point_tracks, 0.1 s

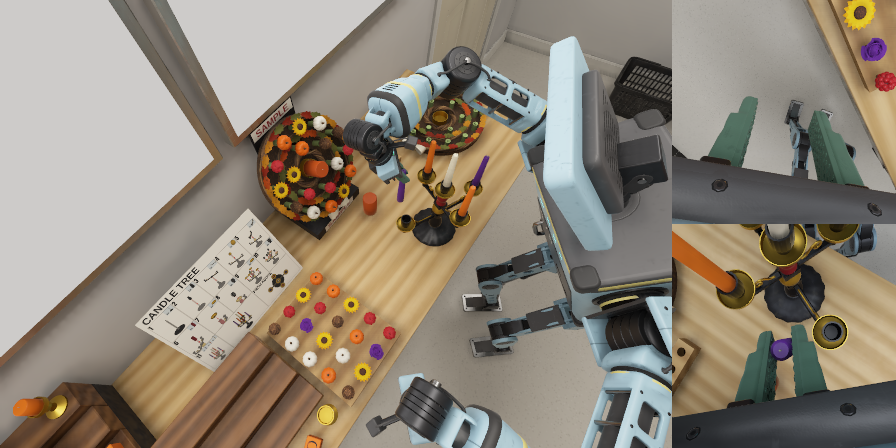R 185 -131 942, 59 33 74, 11 88 -47, 14. L 162 389 734, 10 46 88, -13 -87 47, 44. Base. Camera 1113, -11 -46 -88
0: (381.1, 153.8, 0.854)
1: (401.5, 169.7, 0.950)
2: (404.0, 179.9, 0.934)
10: (417.1, 406.6, 0.628)
11: (407.8, 389.5, 0.749)
12: (414.9, 423.6, 0.719)
base: (0.000, 0.000, 0.000)

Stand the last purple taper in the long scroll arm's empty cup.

0: (385.0, 163.3, 0.842)
1: (405.6, 180.9, 0.936)
2: (407.1, 187.0, 0.926)
10: (417.3, 406.9, 0.628)
11: (407.9, 389.7, 0.749)
12: (415.0, 423.8, 0.718)
